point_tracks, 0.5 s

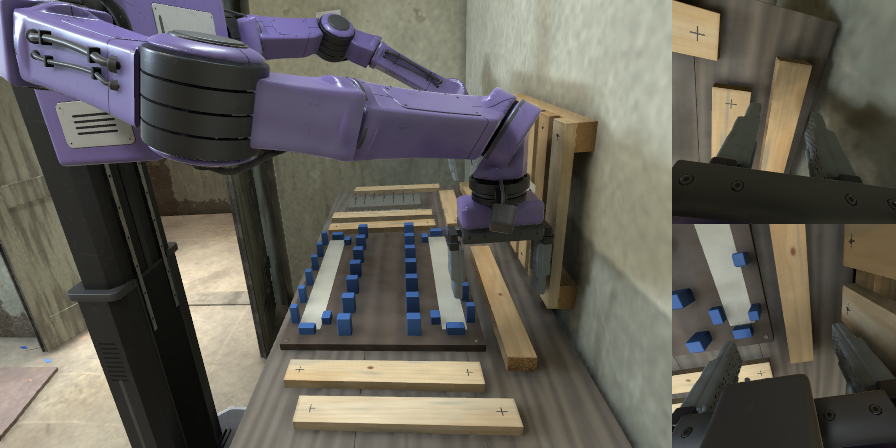R 217 81 575, 13 92 37, 99 -8 -14, 94. L 354 -139 1166, 27 91 32, 96 -21 -20, 46. Base. Camera 1193, -10 -93 -36
0: (497.4, 199.2, 0.531)
1: (452.6, 285.3, 0.583)
2: (540.5, 280.4, 0.567)
10: (456.8, 129.4, 1.127)
11: (476.8, 169.5, 1.159)
12: (452.3, 175.2, 1.172)
base: (0.000, 0.000, 0.000)

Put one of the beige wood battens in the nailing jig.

0: (507.1, 204.0, 0.511)
1: (463.8, 293.5, 0.565)
2: (556.5, 287.3, 0.542)
10: (456.8, 129.4, 1.128)
11: (476.8, 169.5, 1.160)
12: (452.3, 175.2, 1.173)
